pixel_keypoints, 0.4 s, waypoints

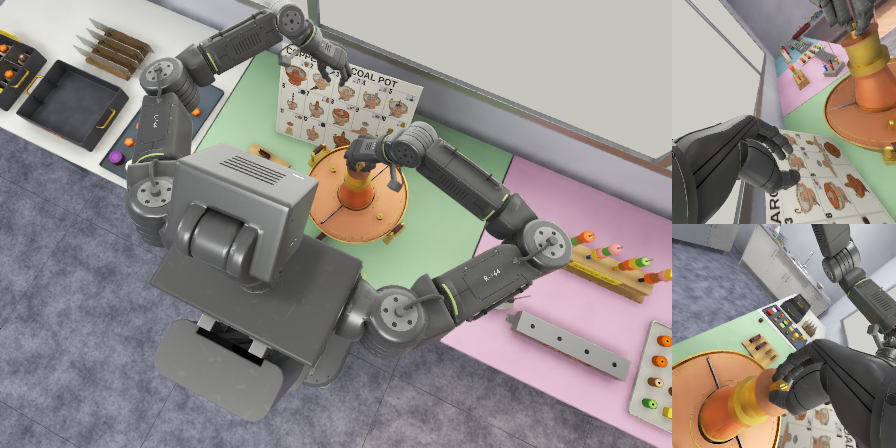R 55 -136 949, -2 23 97, -94 -35 7, 10, tips 13 27 104, 20 48 105, 6 51 106, -9 36 47, -18 35 43. L -3 -371 1028, 9 28 96, -97 -20 15, 21, tips 13 -23 105, 20 -56 106, 5 -56 105, -9 -34 55, -18 -33 50. Base. Camera 1228, 0 -26 -96

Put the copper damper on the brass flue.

R526383500526416501518412500t501511497i498495498m499493497r500499501l500500500 L489238505485284505504287504t500502500i500498500m500498500r500500499l500500500 B500500500
